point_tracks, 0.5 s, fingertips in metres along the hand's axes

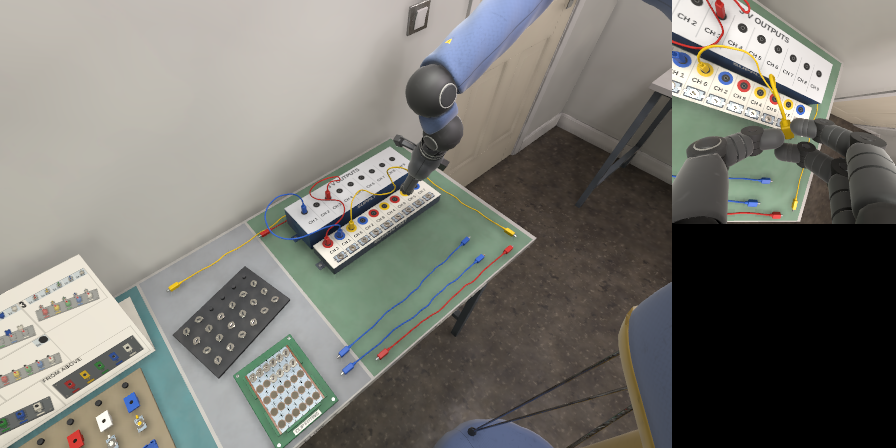R 210 -129 995, 0 20 98, 53 -83 17, 0, tips 0 -11 159, 15 16 162, -15 0 156. Base. Camera 921, -4 -61 -79
0: (424.7, 157.6, 0.877)
1: (412.2, 177.4, 0.993)
2: (416.0, 171.3, 0.997)
3 thumb: (0.000, -0.011, 0.159)
4 index: (0.015, 0.016, 0.162)
5 middle: (-0.015, 0.000, 0.156)
base: (0.000, 0.000, 0.000)

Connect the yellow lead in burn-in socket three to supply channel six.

0: (413.0, 149.5, 0.919)
1: (386.9, 163.2, 1.027)
2: (392.2, 159.9, 1.034)
3 thumb: (0.000, 0.008, 0.145)
4 index: (0.015, -0.010, 0.146)
5 middle: (-0.015, -0.008, 0.150)
